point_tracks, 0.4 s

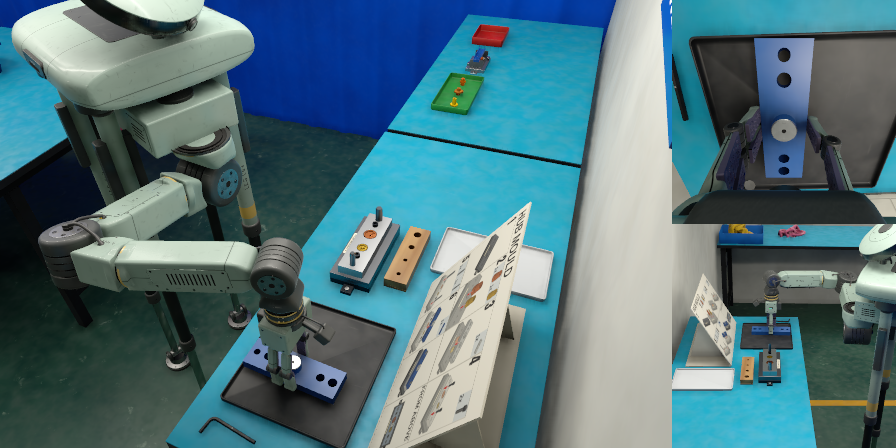R -76 251 919, 4 75 65, 44 -60 67, 56. Base. Camera 1620, -4 -76 -65
0: (285.3, 320.8, 0.841)
1: (281.6, 380.1, 0.894)
2: (302.6, 346.9, 0.944)
base: (0.000, 0.000, 0.000)

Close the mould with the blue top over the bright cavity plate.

0: (296.1, 272.6, 0.831)
1: (297.1, 334.5, 0.885)
2: (307.1, 305.3, 0.933)
